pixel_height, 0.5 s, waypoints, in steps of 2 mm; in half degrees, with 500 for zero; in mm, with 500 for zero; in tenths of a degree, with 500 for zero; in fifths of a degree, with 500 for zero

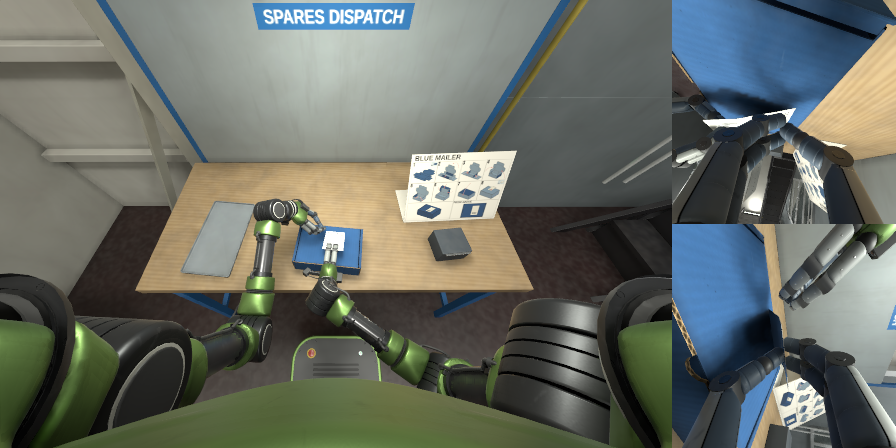R -12 743 358, 11 21 97, 2 -98 20, 0, tips 0 -7 144, 12 6 146, -12 6 146. L -60 740 447, 64 77 -7, -2 11 99, 0, tips 0 4 145, 12 -6 146, -12 -4 147. Base. Head 0 58. Camera 1668, 0 85 53, 100 0 0

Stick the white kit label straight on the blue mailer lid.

R332251454454500505501t500508496i500492496m500492496 L334232451500500500501t500497499i500501500m500502499 B500500500
